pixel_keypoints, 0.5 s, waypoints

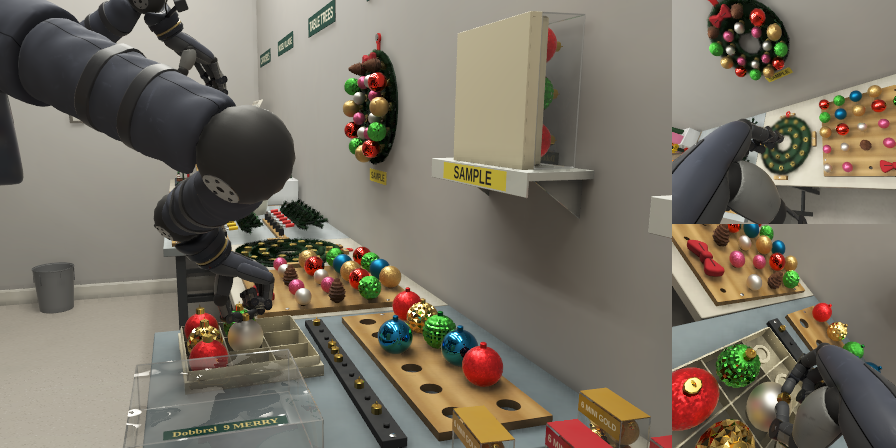R -146 161 951, 4 98 20, 76 -16 63, 2, tips 18 33 106, 18 58 108, 7 43 69, -10 41 61, -22 40 55. L -292 -276 1256, 0 98 18, -73 12 -68, 96, tips 15 12 123, 21 -106 124, 4 -106 125, -13 -107 122, -28 -104 102. Base. Camera 377, 0 -98 -18

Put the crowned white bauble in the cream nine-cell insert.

R405542500406650502415646499t501501498i501497498m500500500r500500500l501499501 L363222500 B500500500
